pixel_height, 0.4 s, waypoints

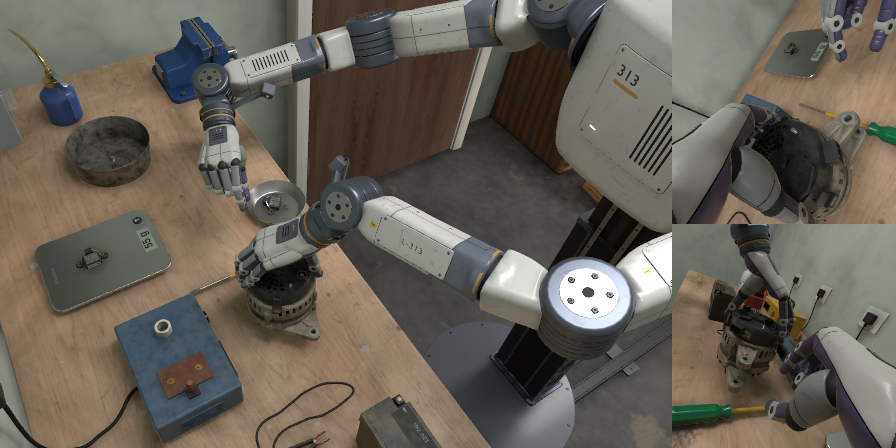R -122 775 697, 28 84 -46, -1 -48 -88, 20, tips 15 23 125, 15 72 126, 6 43 74, -10 40 66, -22 39 59. L -46 779 545, 0 100 1, 100 1 -2, 96, tips 14 16 122, 21 -107 123, 3 -106 125, -13 -102 122, -28 -99 105. Base. Camera 914, 5 77 64, 100 -6 0

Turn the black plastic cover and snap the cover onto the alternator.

R241198137500500500499t500499499i500499499m500500500r500500500l501501499 L279270132500500499496t502465506i500516504m500510501r501504501l500499499 B500500500
